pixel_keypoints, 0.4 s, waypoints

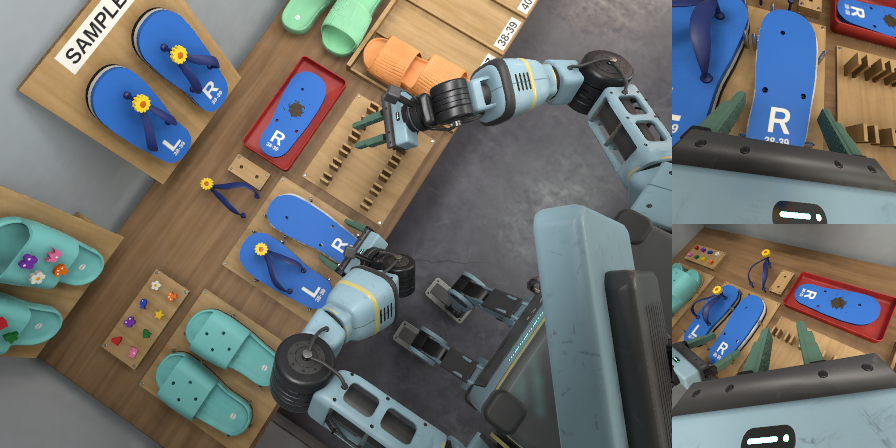R 52 -190 950, -78 17 60, -10 -98 16, 34. L 3 42 1075, -61 -31 73, 57 -81 13, 98. Base. Camera 1101, 0 -16 -99

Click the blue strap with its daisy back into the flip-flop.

L532551482 B500500500
